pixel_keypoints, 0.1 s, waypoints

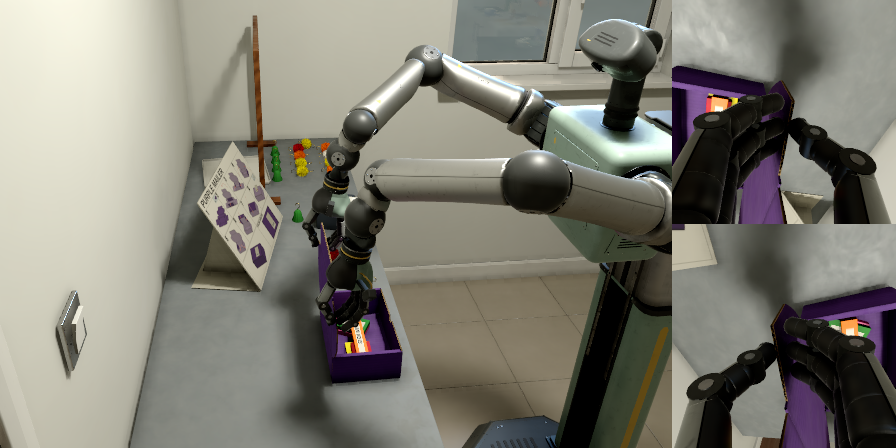R -35 45 1502, -22 87 45, 97 23 3, 7, tips 0 -15 145, 23 10 147, 0 9 147, -23 12 146. L 3 189 1241, -22 87 45, -92 -3 -39, 2, tips 0 13 146, 23 -9 147, 0 -7 147, -23 -11 147. Base. Camera 981, 1 -87 -49

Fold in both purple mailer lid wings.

R499462498485525500492529497t500499500i500495500m500495500r500496500 L517563504501637503508635503t500498499i500501499m500503500r500502499 B500500500
